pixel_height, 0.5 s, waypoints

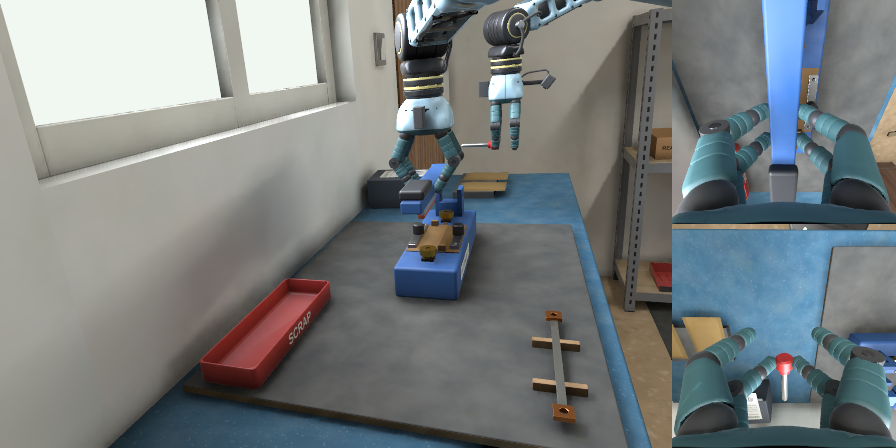R 340 171 1012, 0 100 0, -35 0 -94, 57, tips 19 -37 131, 19 37 131, -19 16 131, -19 -16 131. L 129 182 754, 0 100 0, 93 0 -36, 23, tips 19 20 130, 19 -20 130, -19 -20 130, -19 20 130. Base. Camera 336, -3 30 95, 99 10 0

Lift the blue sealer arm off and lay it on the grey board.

R505139165500501500501t500500500i500499500m500483493r500517493 L375206112500499500485t500477490i500535480m500535480r500465480 B500500500
